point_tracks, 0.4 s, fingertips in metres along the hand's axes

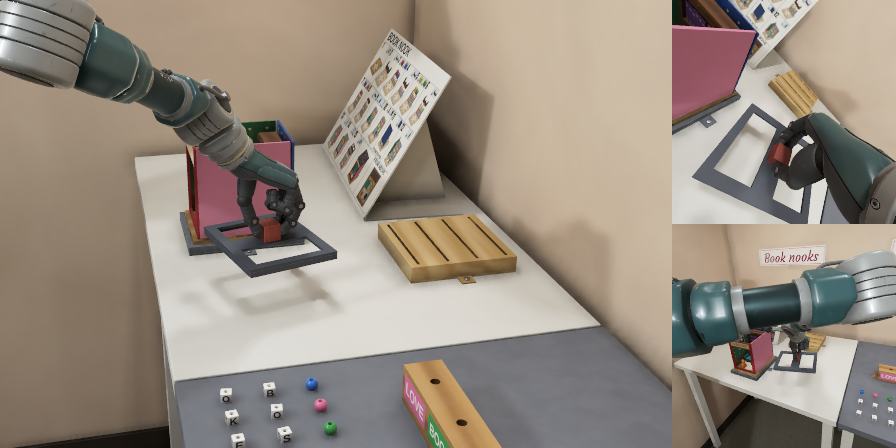R -102 3 1372, -1 92 40, 87 -19 45, 22, tips 15 30 124, 24 67 125, 6 67 125, -10 42 56, -22 41 51. Base. Camera 1462, 1 -92 -40
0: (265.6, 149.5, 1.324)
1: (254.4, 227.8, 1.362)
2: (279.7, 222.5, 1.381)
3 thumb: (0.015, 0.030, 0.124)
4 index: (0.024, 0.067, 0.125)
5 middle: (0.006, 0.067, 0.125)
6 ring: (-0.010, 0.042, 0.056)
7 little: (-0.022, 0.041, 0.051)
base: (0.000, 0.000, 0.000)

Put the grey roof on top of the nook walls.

0: (261.4, 98.9, 1.308)
1: (256.2, 179.4, 1.348)
2: (269.7, 174.8, 1.366)
3 thumb: (0.017, 0.058, 0.113)
4 index: (0.022, 0.053, 0.121)
5 middle: (0.005, 0.052, 0.118)
7 little: (-0.021, 0.041, 0.051)
